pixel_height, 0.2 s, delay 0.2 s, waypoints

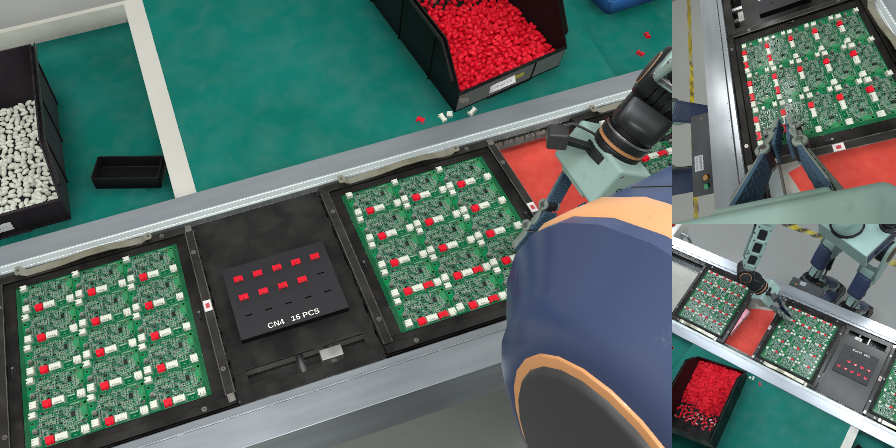R 221 835 617, -48 86 -15, -31 0 95, 8. Base. Camera 898, -4 78 62, 100 6 0

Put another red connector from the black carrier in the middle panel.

R529243060500500500498 B500500500
